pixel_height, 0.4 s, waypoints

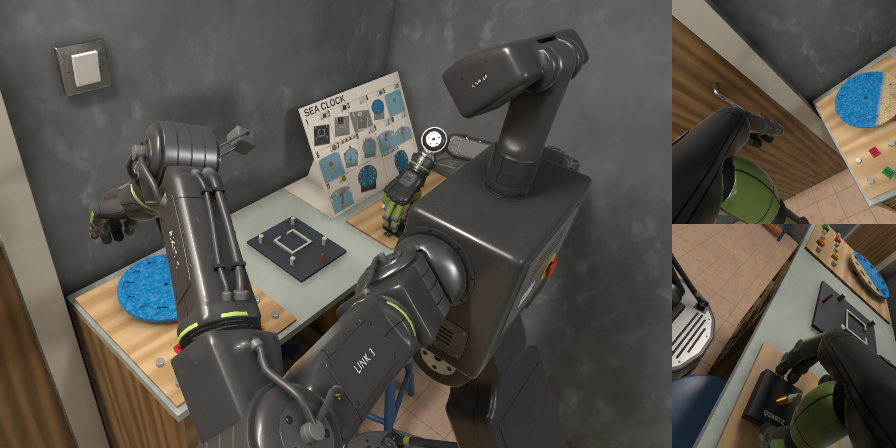R 247 827 1108, 0 100 0, -70 0 -71, 51, tips 15 14 124, 23 80 126, 6 80 125, -10 40 66, -22 39 60. L -201 482 541, 0 100 0, 78 0 -63, 96, tips 15 12 123, 21 -106 124, 4 -106 125, -13 -107 122, -28 -104 102. Base. Camera 864, 6 61 79, 100 -9 0

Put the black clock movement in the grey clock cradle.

R400220038500500500486t500506500i500492500m500492500r500500500l500500500 L151248382500500500500 B500500500
